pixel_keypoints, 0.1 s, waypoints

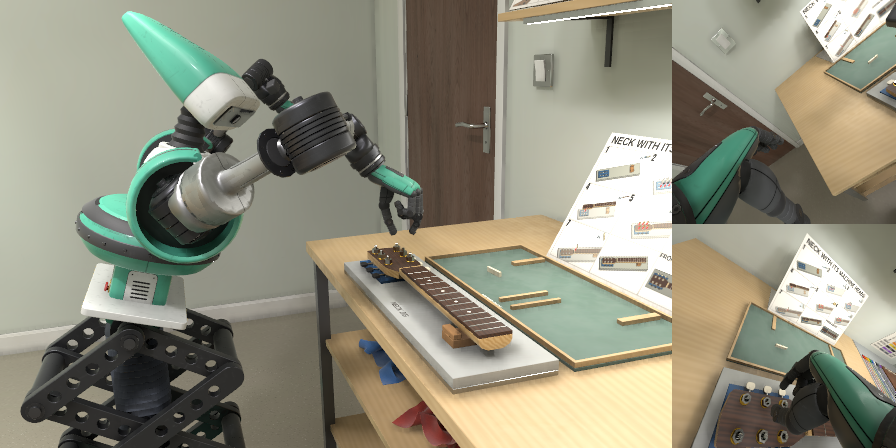R 135 9 1256, 5 97 24, 99 -3 -10, 12, tips 14 28 124, 15 66 125, 6 43 74, -10 40 66, -22 39 60. L -73 -173 1542, 5 97 25, -96 11 -24, 96, tips 15 12 123, 21 -106 124, 4 -106 125, -13 -107 122, -28 -104 102. Base. Camera 432, -5 -97 -25

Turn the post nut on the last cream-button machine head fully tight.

R569422484564511482576510487t499501499i500499500m500500500r500500500l500501500 L467321500447397500492391500 B500500500
